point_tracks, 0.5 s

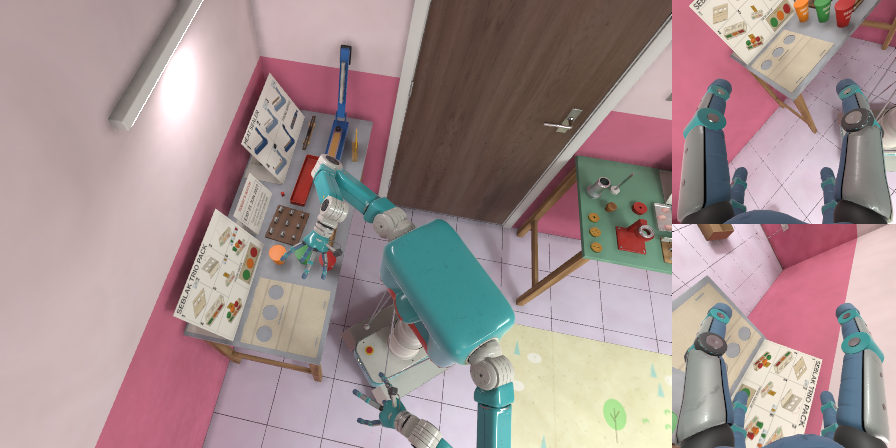R -104 140 1323, -46 87 17, -88 -43 -22, 126, tips 0 -73 123, 72 0 123, 0 72 123, -72 0 123. L 107 530 1248, -60 -16 79, 46 -87 17, 126, tips 0 73 123, 73 0 123, 0 -73 123, -73 0 123. Base. Camera 1625, 1 -46 -89
0: (319.7, 234.1, 1.303)
1: (322.7, 275.3, 1.339)
2: (282.2, 257.0, 1.307)
3: (0.000, -0.073, 0.123)
4: (0.072, 0.000, 0.123)
5: (0.000, 0.072, 0.123)
6: (-0.072, 0.000, 0.123)
10: (398.6, 417.9, 1.153)
11: (380.8, 374.5, 1.261)
12: (359.5, 419.9, 1.235)
13: (0.000, 0.073, 0.123)
14: (0.073, 0.000, 0.123)
15: (0.000, -0.073, 0.123)
16: (-0.073, 0.000, 0.123)
base: (0.000, 0.000, 0.000)

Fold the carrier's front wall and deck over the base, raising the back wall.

0: (319.6, 233.9, 1.303)
1: (322.7, 275.0, 1.339)
2: (282.1, 256.8, 1.307)
10: (398.6, 417.9, 1.153)
11: (380.8, 374.5, 1.260)
12: (359.5, 419.9, 1.235)
base: (-0.013, 0.011, -0.265)
